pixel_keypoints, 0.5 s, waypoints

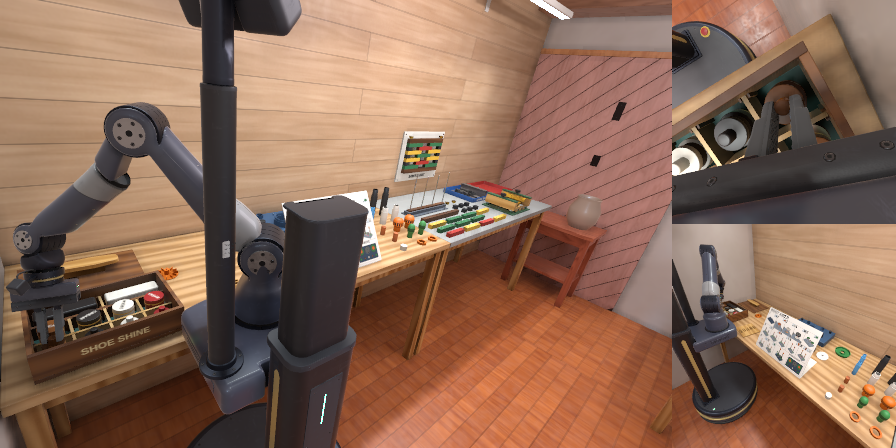R -635 251 765, 3 99 10, -88 8 -47, 15. Base. Camera 688, 12 -91 -39

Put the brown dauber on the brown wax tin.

R212594505226669503211673507 B500501500
